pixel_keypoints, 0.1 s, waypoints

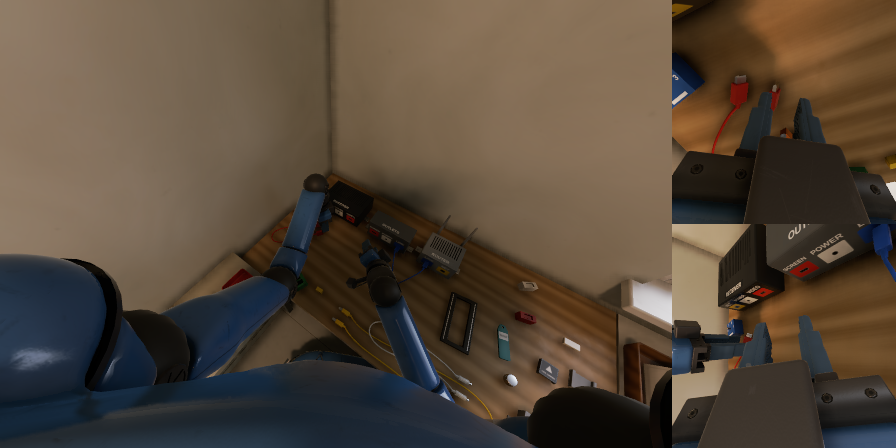R 115 81 764, -3 -39 92, 68 67 31, 31. L -49 7 885, 6 57 82, 38 75 -55, 26. Base. Camera 788, 0 -59 -81

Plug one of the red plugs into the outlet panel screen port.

R539563499528527499537541499 L482470509486507507483494507 B500500500
